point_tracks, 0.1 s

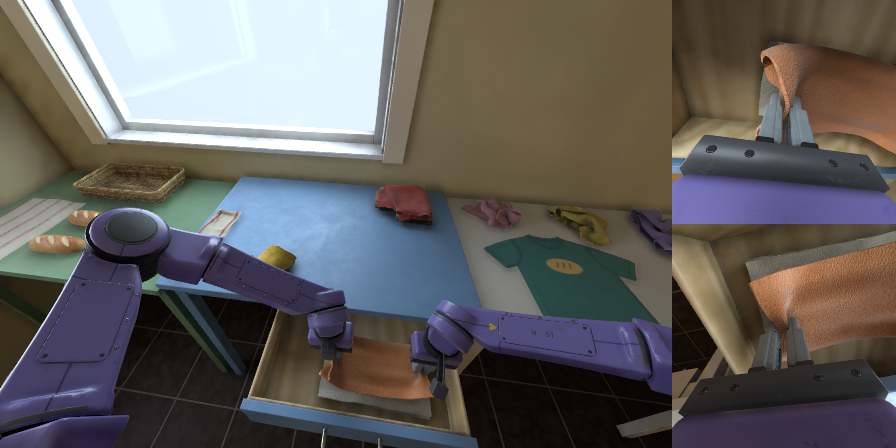R 204 342 600, -7 74 67, -99 -15 6, 13. L -2 323 622, 7 76 65, 99 4 -15, 11. Base. Head 9 41. Camera 1451, 0 -75 -66
0: (436.9, 344.5, 0.520)
1: (426.9, 366.7, 0.599)
2: (412.9, 364.2, 0.601)
10: (330.0, 329.5, 0.544)
11: (340.4, 353.3, 0.620)
12: (328.0, 351.8, 0.625)
base: (0.000, 0.000, 0.000)
head: (0.151, 0.721)

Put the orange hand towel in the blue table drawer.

0: (436.8, 345.0, 0.521)
1: (425.4, 366.8, 0.600)
2: (414.0, 364.7, 0.602)
10: (330.4, 330.0, 0.546)
11: (339.5, 353.5, 0.622)
12: (329.0, 352.2, 0.626)
